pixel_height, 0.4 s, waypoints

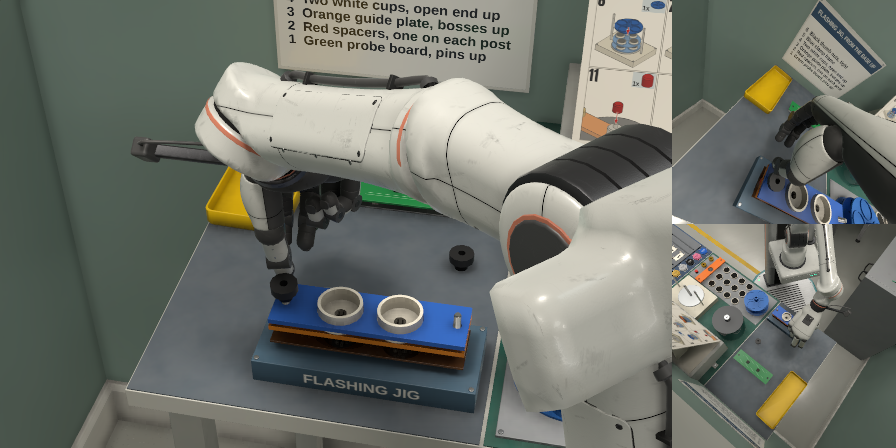R -75 793 923, 0 100 -1, 22 1 98, 30, tips 19 44 175, 34 95 178, 9 96 178, -14 57 94, -30 56 85. Base. Camera 892, -2 63 77, 100 3 0

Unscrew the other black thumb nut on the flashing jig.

R283277099501501500507t504492502m500501500l500500500 B500500500
